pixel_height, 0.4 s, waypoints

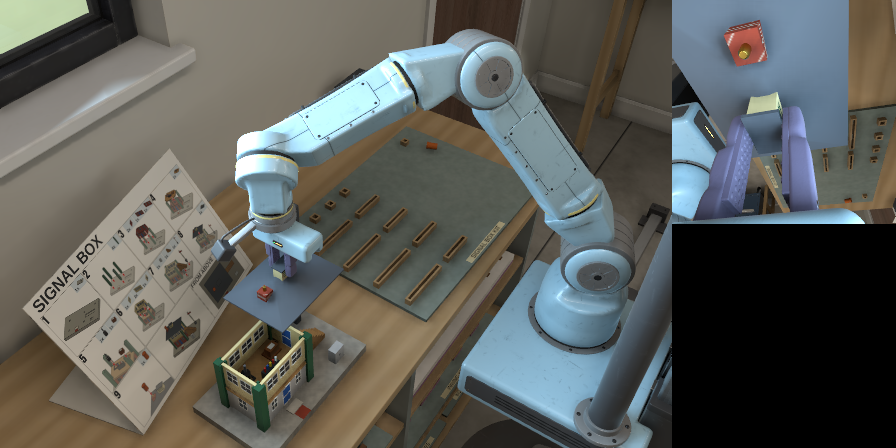R -95 792 773, 1 100 0, -81 1 58, 21. Base. Camera 1062, 0 68 73, 100 0 0

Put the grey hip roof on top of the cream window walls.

R254310221500500500492 B500500500
